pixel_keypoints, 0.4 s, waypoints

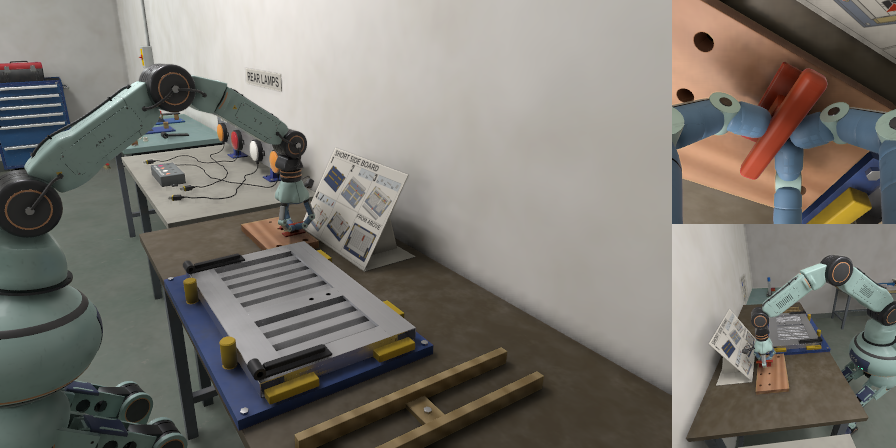R -120 16 1428, 2 93 36, 49 31 -82, 11, tips 0 -17 132, 8 8 129, -8 8 130. Base. Camera 1347, -1 -93 -37

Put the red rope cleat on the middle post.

R455442497456500494459505501t500510494i498492497m504491496 B500500500
